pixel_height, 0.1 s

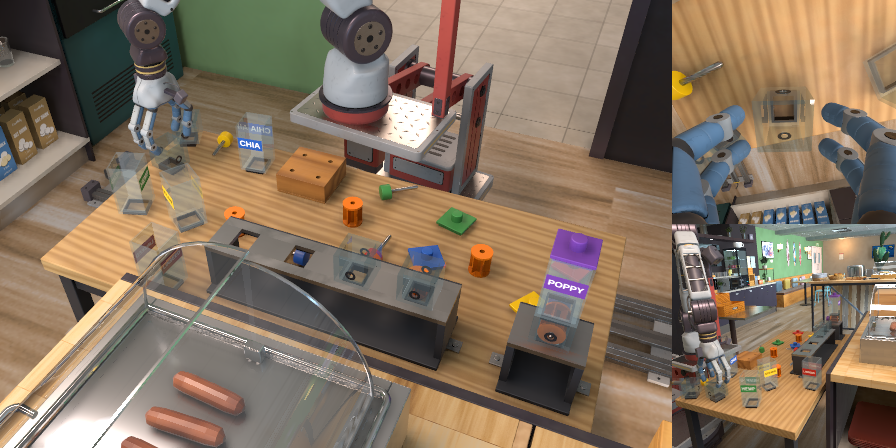R -371 782 1199, 0 100 0, -59 0 -80, 68, tips 18 -42 146, 18 42 147, -18 41 146, -18 -41 147. Base. Camera 865, -1 65 76, 100 1 0

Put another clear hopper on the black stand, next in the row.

R166143065500500500488t500507500i500490499m500490500r500510499
